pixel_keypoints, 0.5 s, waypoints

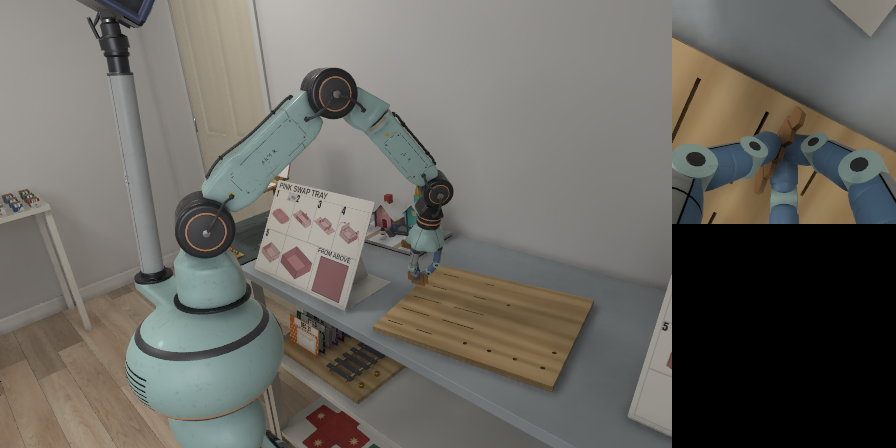R 219 132 1271, -7 87 49, 63 -34 70, 0, tips 0 -10 146, 5 4 146, -6 4 146. Base. Camera 701, -10 -92 -38

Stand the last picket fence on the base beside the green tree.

R565479637558533633562529631t500511495i486491490m513492491 B500500500
